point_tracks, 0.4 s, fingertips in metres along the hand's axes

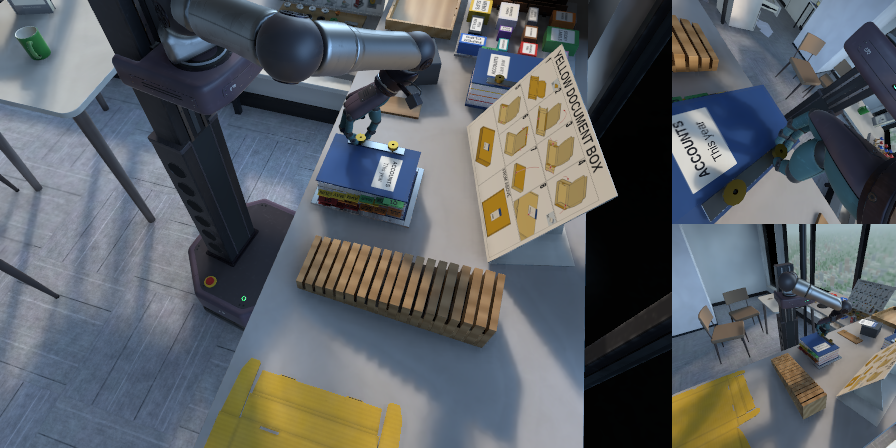R 59 -210 1054, 2 54 84, -98 17 -8, 16, tips 14 31 124, 24 62 125, 6 61 124, -10 41 57, -21 41 52. Base. Camera 882, -2 -54 -84
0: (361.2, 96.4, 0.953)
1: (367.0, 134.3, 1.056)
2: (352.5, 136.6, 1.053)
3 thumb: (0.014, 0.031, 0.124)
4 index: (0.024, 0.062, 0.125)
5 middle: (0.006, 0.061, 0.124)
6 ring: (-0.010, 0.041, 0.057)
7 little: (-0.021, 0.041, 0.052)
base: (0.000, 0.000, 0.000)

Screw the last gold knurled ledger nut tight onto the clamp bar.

0: (361.2, 96.8, 0.952)
1: (362.4, 138.1, 1.049)
2: (356.9, 133.1, 1.058)
3 thumb: (0.018, 0.046, 0.120)
4 index: (0.022, 0.053, 0.123)
5 middle: (0.005, 0.055, 0.122)
6 ring: (-0.010, 0.044, 0.055)
7 little: (-0.021, 0.042, 0.051)
